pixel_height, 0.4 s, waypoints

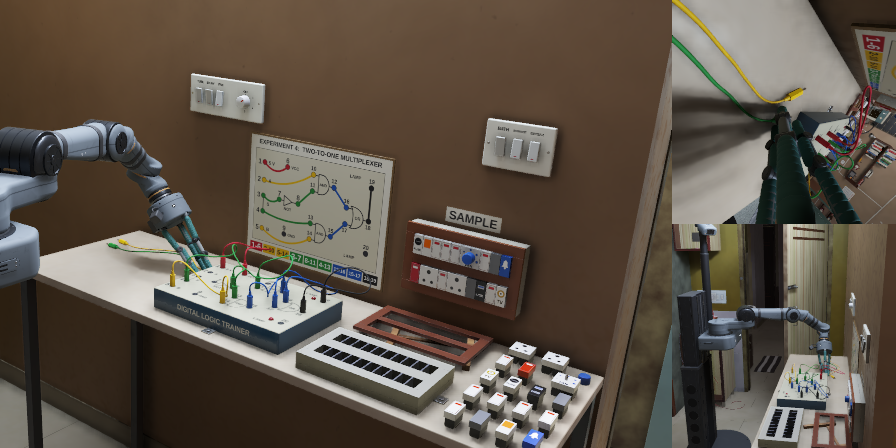R -296 660 1765, 58 77 -28, 73 -32 61, 25. Base. Camera 682, 2 28 96, 100 -7 0

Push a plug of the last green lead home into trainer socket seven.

R200268019500500500475 B500500500
